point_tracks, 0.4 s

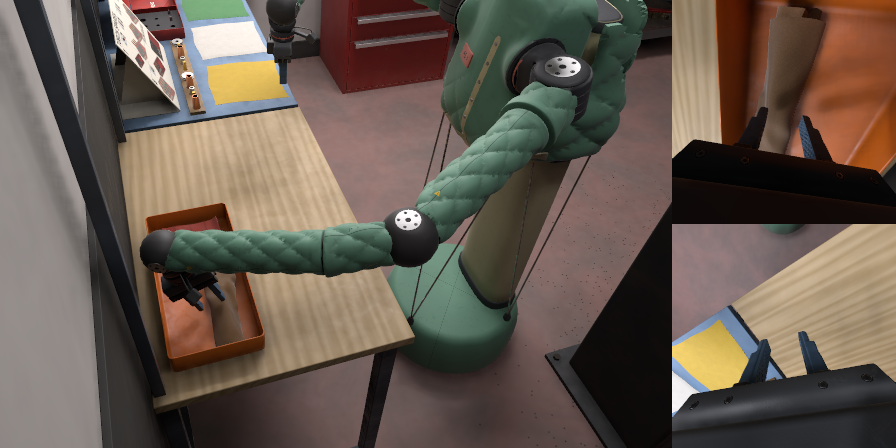R -156 -441 1736, -5 69 72, 5 72 -69, 40. L -291 176 1354, 30 58 76, -90 42 4, 44. Base. Camera 2011, 5 -69 -72
0: (281.7, 36.9, 1.650)
1: (282.5, 68.8, 1.757)
2: (282.2, 79.8, 1.716)
10: (182.8, 272.5, 1.263)
11: (196.3, 305.1, 1.355)
12: (221.4, 293.4, 1.353)
base: (0.000, 0.000, 0.000)

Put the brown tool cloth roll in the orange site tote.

10: (186.8, 262.4, 1.243)
11: (192.9, 297.7, 1.332)
12: (219.8, 287.8, 1.336)
